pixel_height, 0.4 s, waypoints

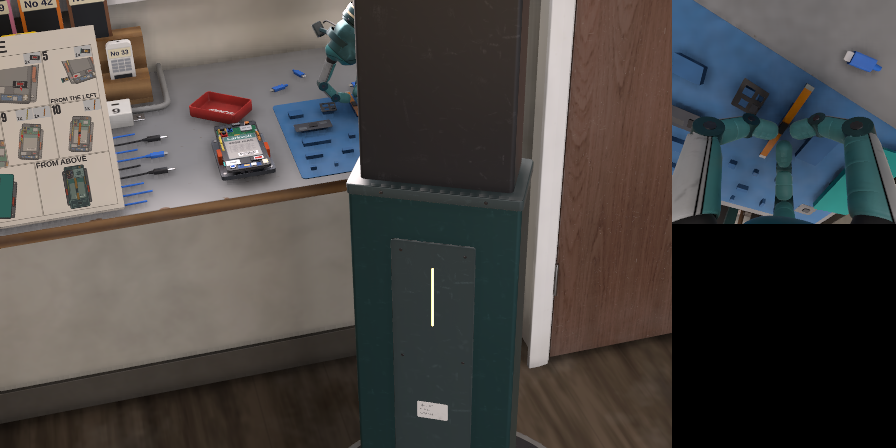R -9 962 1865, 0 100 0, 97 0 23, 16, tips 0 -16 136, 14 8 136, -14 8 136. Base. Camera 979, -3 55 83, 100 5 0

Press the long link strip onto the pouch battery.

R354104009500500500499t500500500i500500500m500499500 B500500500
